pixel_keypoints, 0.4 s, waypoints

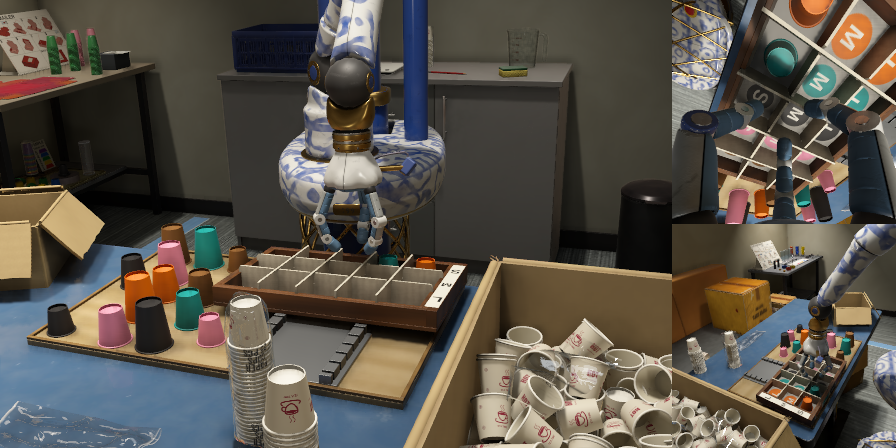R 32 28 1232, 4 96 26, -35 26 -90, 48, tips 0 -32 146, 27 16 146, -27 16 146. Base. Camera 546, -4 -94 -34

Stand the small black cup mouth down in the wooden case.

R422424471437525477418546472t500500500i500500500m500500500 B500500500
